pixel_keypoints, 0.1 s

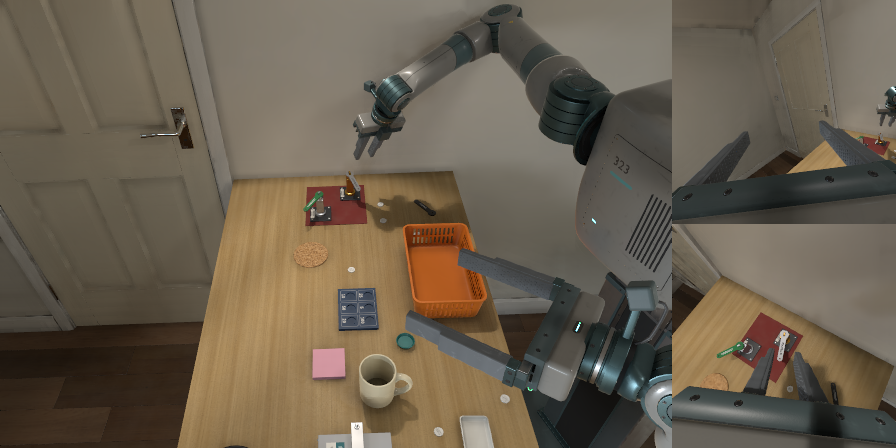R 83 -206 1487, -24 45 86, 91 -22 36, 36. L 133 80 627, -81 -32 50, 59 -48 65, 128. Base. Camera 1060, -4 -74 -67

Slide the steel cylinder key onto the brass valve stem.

done
